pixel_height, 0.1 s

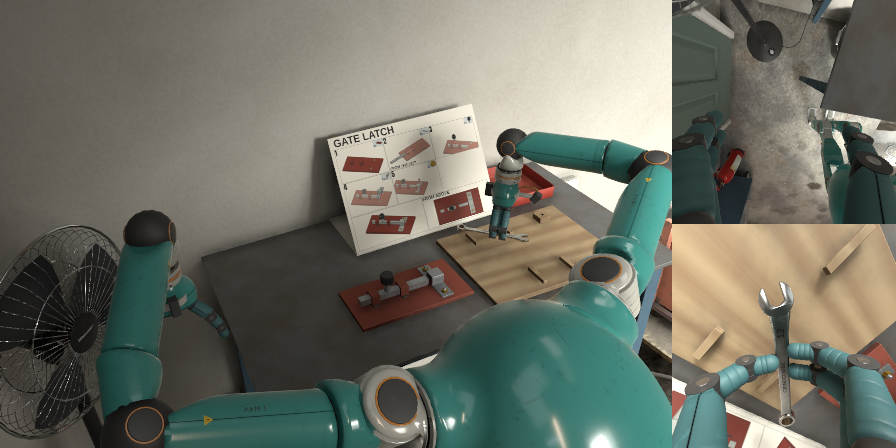R 339 886 1241, -8 99 -11, -35 -13 -93, 7, tips 0 -14 130, 12 11 131, -12 11 131. L -309 736 753, 0 100 0, 86 0 51, 126, tips 0 75 145, 12 -74 147, -12 -74 147. Base. Camera 942, -4 55 83, 100 7 0

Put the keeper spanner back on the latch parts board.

R508236053500456499493t500509494i500491495m500490493 L181347207
